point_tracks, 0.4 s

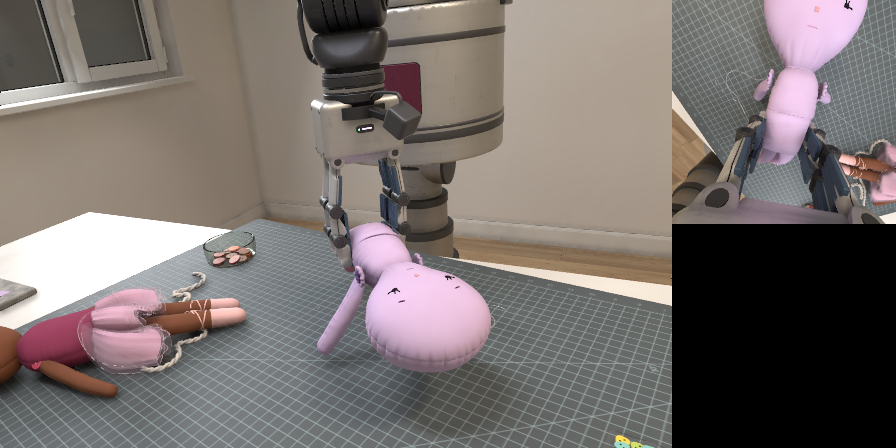R 36 16 560, 10 93 36, -96 19 -21, 49. Camera 339, -11 -93 -36
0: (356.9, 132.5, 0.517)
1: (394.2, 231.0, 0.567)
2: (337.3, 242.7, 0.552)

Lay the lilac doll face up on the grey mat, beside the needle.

0: (414.0, 107.6, 0.567)
1: (441.2, 199.6, 0.620)
2: (395.2, 210.6, 0.600)
